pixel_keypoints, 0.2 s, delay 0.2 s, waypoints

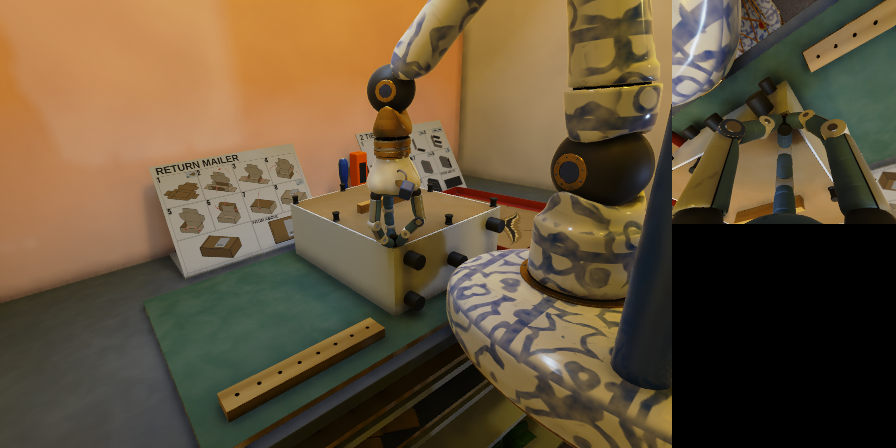R 104 26 665, 8 93 36, -90 -9 42, 5, tips 0 -10 145, 10 5 145, -8 6 145. Base. Camera 434, -7 -93 -35

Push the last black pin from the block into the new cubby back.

R555421498569521493545516504t500524485i471483476m530482475 B500500500
